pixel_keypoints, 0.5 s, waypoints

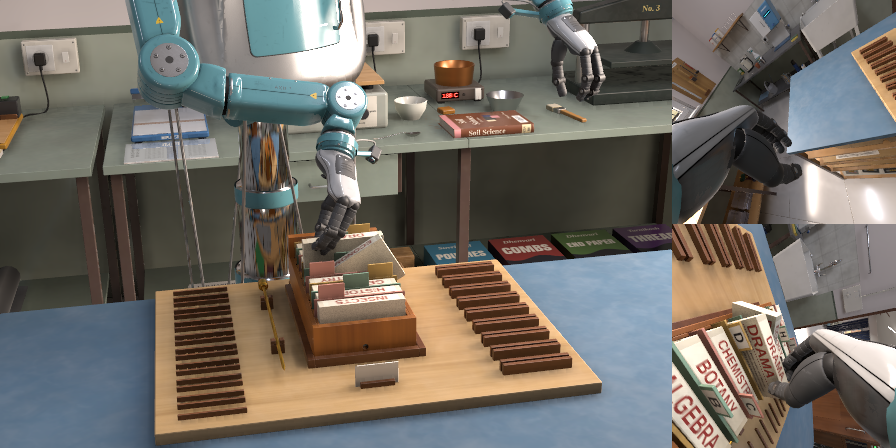R -23 28 1477, -41 89 18, 31 33 -89, 13, tips 17 33 123, 18 61 126, 4 60 125. L 434 -243 1757, 3 94 35, -63 -26 73, 29, tips 15 -25 124, 21 -69 125, 4 -69 125. Base. Camera 690, -3 -93 -36

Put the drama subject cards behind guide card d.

R519430503484529499488536506t504534483i502474488m501488494 L738203500t500500500i500500500m500500500 B500500500
